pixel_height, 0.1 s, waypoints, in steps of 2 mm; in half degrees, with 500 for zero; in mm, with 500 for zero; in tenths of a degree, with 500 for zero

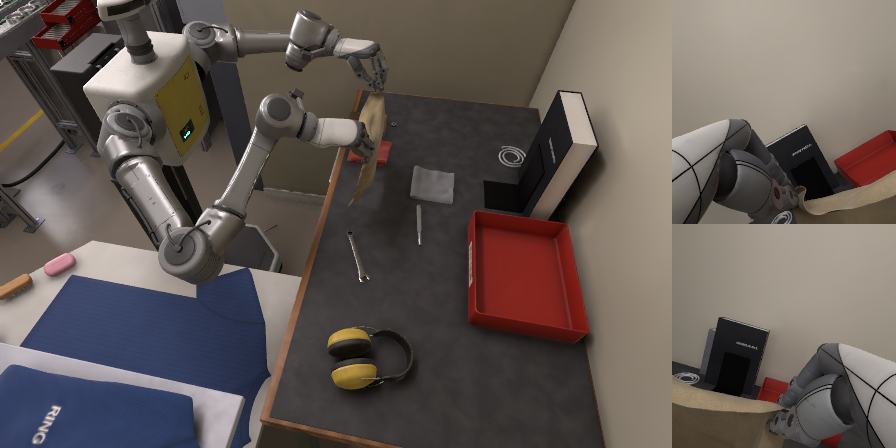R 64 620 719, 50 83 23, 85 -42 -32, 0, tips 17 45 135, 22 55 136, 7 52 136, -12 52 132. L 106 576 922, 49 83 -28, -82 55 18, 0, tips 18 -46 135, 18 -56 136, 6 -48 132, -11 -51 132. Base. Camera 1820, -1 78 62, 100 1 0

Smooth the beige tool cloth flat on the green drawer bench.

R365143615484491495500t504528488i500483493m499492496 L377087620501501501501t504471487i503519493m500502499r500500500 B500500500
